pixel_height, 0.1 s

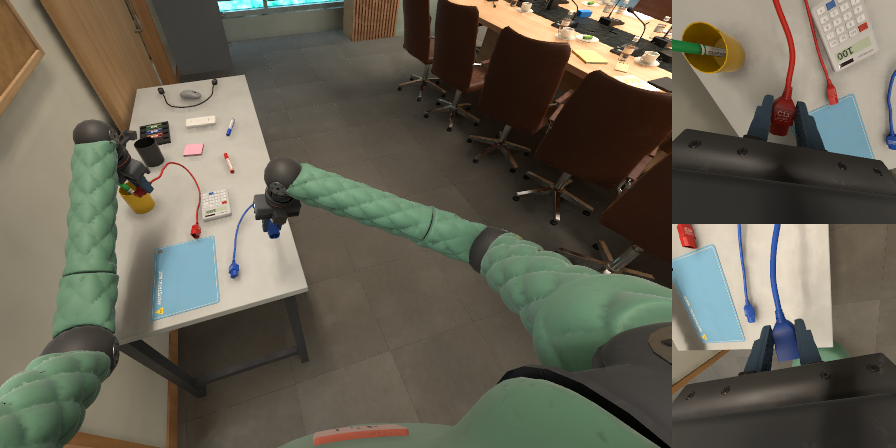R -175 651 541, -29 95 9, 91 24 34, 27. L -581 636 683, -1 97 23, 93 9 -36, 27. Base. Camera 826, 0 76 64, 100 0 0

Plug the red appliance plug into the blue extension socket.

R268213209492497520473 L150179222504525509473 B500500500
